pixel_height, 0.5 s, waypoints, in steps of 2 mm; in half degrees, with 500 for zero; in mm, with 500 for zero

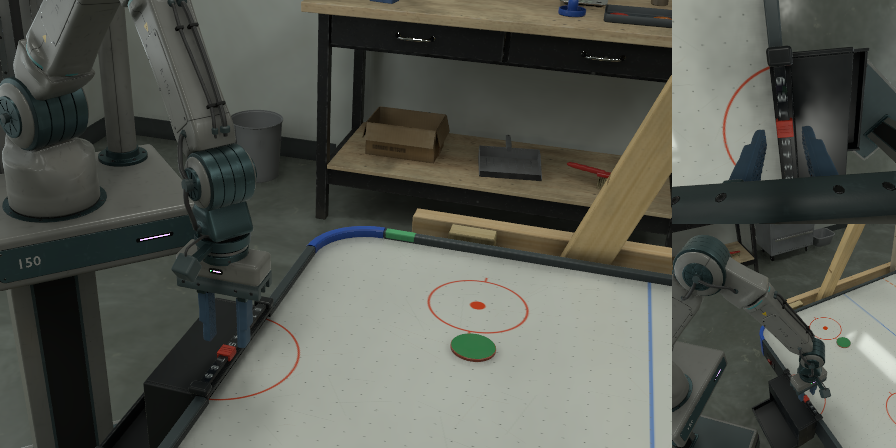R -128 641 947, 0 100 0, -95 0 30, 37. Camera 1595, 1 45 89, 100 -2 0

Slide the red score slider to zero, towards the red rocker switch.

R226344468500499500497
